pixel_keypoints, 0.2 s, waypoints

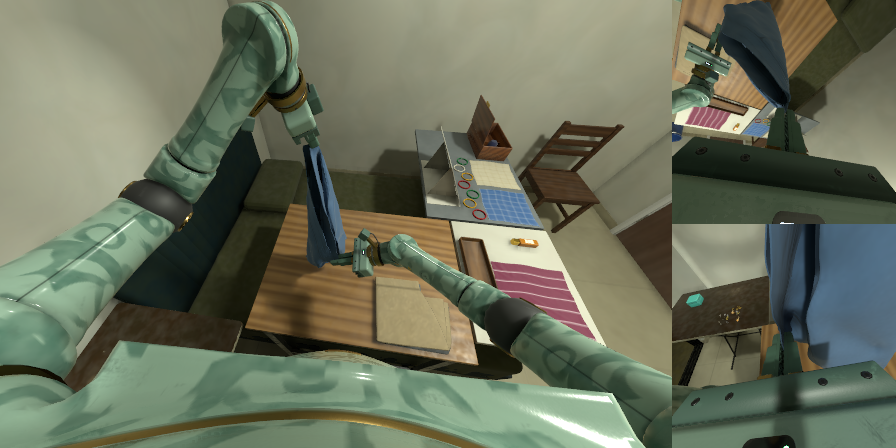R -3 116 708, -87 20 44, 11 -81 58, 3. L -51 -181 485, 21 24 95, -32 -90 30, 2. Base. Camera 1768, 0 -61 -79

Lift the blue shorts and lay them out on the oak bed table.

R538543487502554500503548492 L444310508468369505471377509 B500500500
